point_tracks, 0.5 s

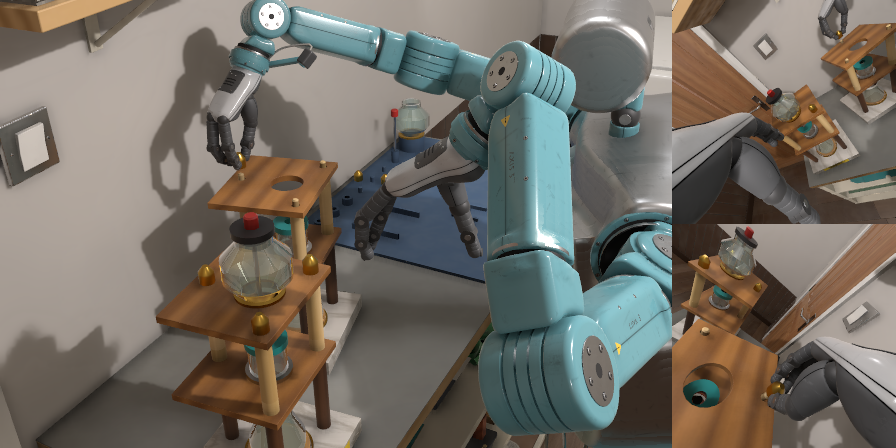R -157 -107 1295, 5 87 49, -64 41 -65, 10, tips 15 33 124, 26 59 126, 6 57 125. L 95 24 908, 6 87 50, 98 3 -17, 96, tips 15 12 123, 21 -106 124, 4 -106 125. Base. Camera 878, -6 -87 -50
0: (227.9, 84.3, 1.236)
1: (243.6, 152.8, 1.305)
2: (229.9, 159.4, 1.285)
3: (0.015, 0.033, 0.124)
4: (0.026, 0.059, 0.126)
5: (0.006, 0.057, 0.125)
10: (419.3, 147.0, 0.848)
11: (472.7, 246.8, 0.898)
12: (368.6, 243.0, 0.918)
13: (0.015, 0.012, 0.123)
14: (0.021, -0.106, 0.124)
15: (0.004, -0.106, 0.125)
base: (0.000, 0.000, 0.000)

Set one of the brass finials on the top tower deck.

0: (229.3, 90.2, 1.247)
1: (242.2, 160.2, 1.308)
2: (233.1, 164.3, 1.295)
3: (0.019, 0.057, 0.115)
4: (0.021, 0.043, 0.119)
5: (0.005, 0.047, 0.120)
10: (419.4, 147.0, 0.848)
11: (472.7, 246.8, 0.898)
12: (368.7, 243.0, 0.918)
